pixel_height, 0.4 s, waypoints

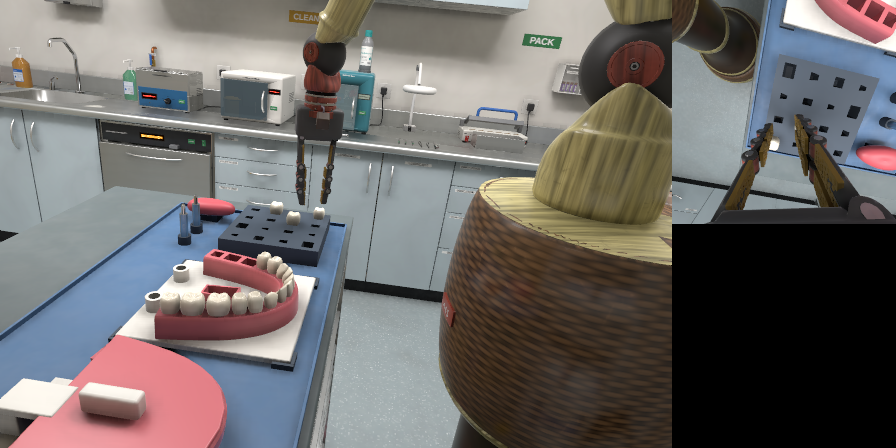R -21 288 861, 0 100 -1, -99 0 -16, 35. Base. Camera 404, 4 38 92, 100 -10 0

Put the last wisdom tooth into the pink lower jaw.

R320195092501530499500 B501500500
